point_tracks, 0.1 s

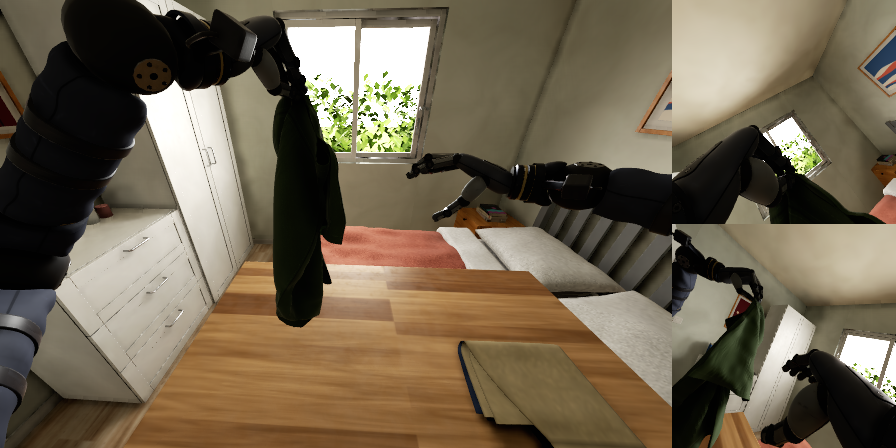R 181 -59 448, -72 45 52, -47 -88 11, 83, tips 15 -1 124, 21 96 126, 4 97 125, -12 97 122, -28 95 107. L -61 -225 368, 42 14 90, -27 96 -3, 0, tips 14 -35 123, 21 -46 124, 4 -47 126, -12 -47 122, -27 -48 110. Base. Head 3 29. Camera 667, 0 -88 -48
0: (490.5, 157.1, 0.385)
1: (438.9, 215.9, 0.443)
2: (412.3, 171.6, 0.454)
3: (0.015, -0.001, 0.124)
4: (0.021, 0.096, 0.126)
5: (0.004, 0.097, 0.125)
6: (-0.012, 0.097, 0.122)
7: (-0.028, 0.095, 0.107)
10: (239.3, 14.5, 0.260)
11: (296.3, 91.7, 0.367)
12: (299.7, 80.2, 0.368)
13: (0.014, -0.035, 0.123)
14: (0.021, -0.046, 0.124)
15: (0.004, -0.047, 0.126)
16: (-0.012, -0.047, 0.122)
17: (-0.027, -0.048, 0.110)
base: (0.000, 0.000, 0.000)
head: (0.051, 0.500)

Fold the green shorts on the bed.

0: (490.9, 156.6, 0.380)
1: (433.4, 210.3, 0.432)
2: (414.5, 174.4, 0.449)
3: (0.016, 0.020, 0.125)
4: (0.021, 0.085, 0.127)
5: (0.004, 0.089, 0.125)
7: (-0.028, 0.097, 0.106)
10: (241.8, 19.8, 0.264)
11: (294.3, 95.5, 0.374)
12: (297.3, 84.2, 0.375)
13: (0.020, -0.068, 0.105)
14: (0.018, -0.026, 0.113)
15: (0.005, -0.036, 0.119)
